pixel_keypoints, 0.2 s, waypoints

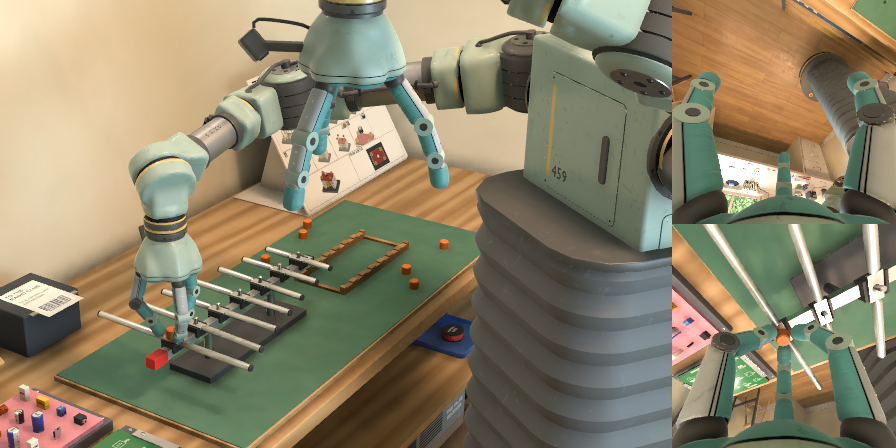R -238 150 1626, 0 92 40, 100 2 -4, 20, tips 0 -18 146, 16 9 147, -15 9 147. L 13 -50 1041, -1 92 40, -38 -37 85, 142, tips 0 82 147, 71 -41 147, -71 -41 147. Base. Camera 906, 1 -92 -40

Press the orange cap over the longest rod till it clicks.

R332526496324638496348639496t500500500i500500500m500500500 L515229500 B501500500
